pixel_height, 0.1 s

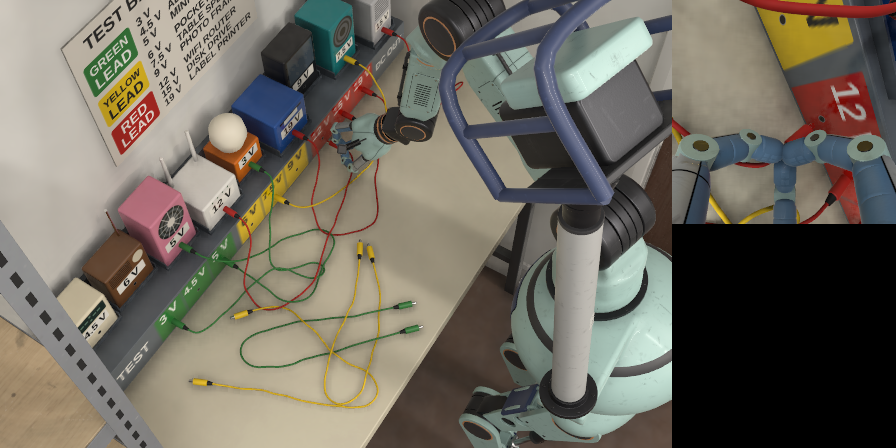R -92 1511 1136, -60 74 29, 4 -33 94, 1, tips 0 -9 133, 6 4 131, -9 6 133. Base. Camera 1541, -6 84 53, 100 7 0

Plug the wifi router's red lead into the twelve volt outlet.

R340147032501499502499t500504498i498498499m505496496 B500500500
